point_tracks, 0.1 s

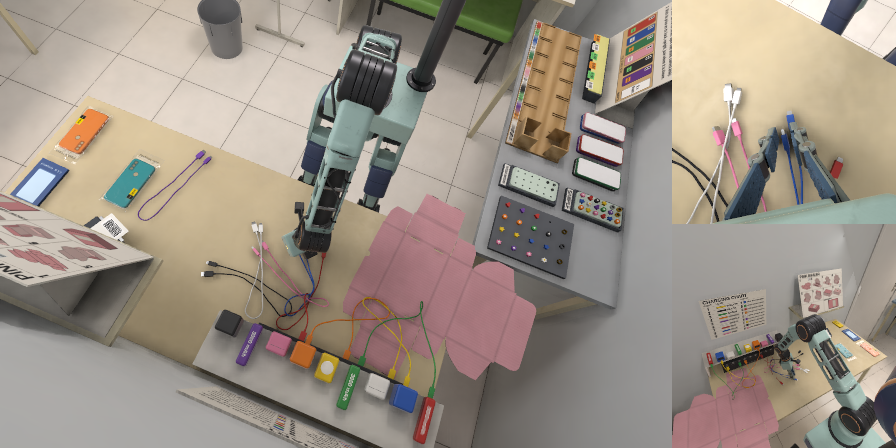R -124 50 1136, -27 7 96, 87 -41 27, 22. Base. Camera 1105, 10 -37 -92
0: (300.5, 238.4, 1.020)
1: (286.8, 242.8, 1.130)
2: (299.6, 236.8, 1.141)
base: (0.000, 0.000, 0.000)

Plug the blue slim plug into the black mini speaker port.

0: (300.5, 238.4, 1.020)
1: (286.8, 242.8, 1.130)
2: (299.5, 236.8, 1.141)
